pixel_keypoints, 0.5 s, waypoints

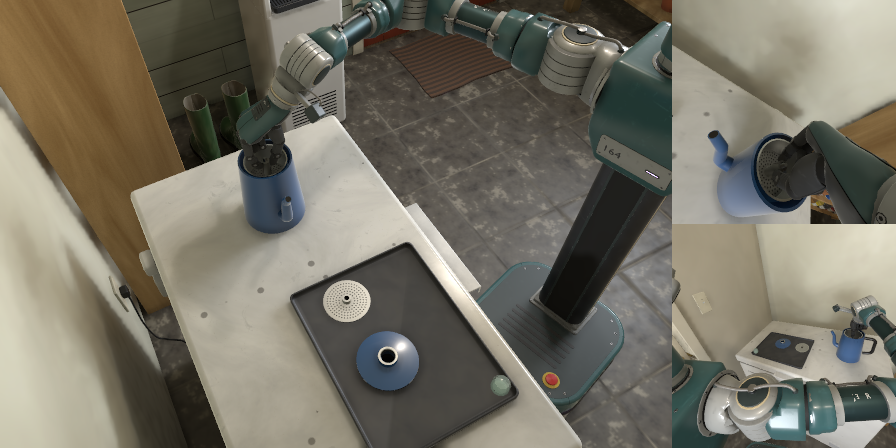R -138 -121 1109, 3 60 80, -94 28 -18, 4, tips 15 33 124, 16 58 125, 7 45 64, -10 42 58, -22 41 53. Base. Camera 966, -4 -59 -80

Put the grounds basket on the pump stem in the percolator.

R421345510433410509425414510t501506499i501494498m500500500r500500500l500500500 B500500500
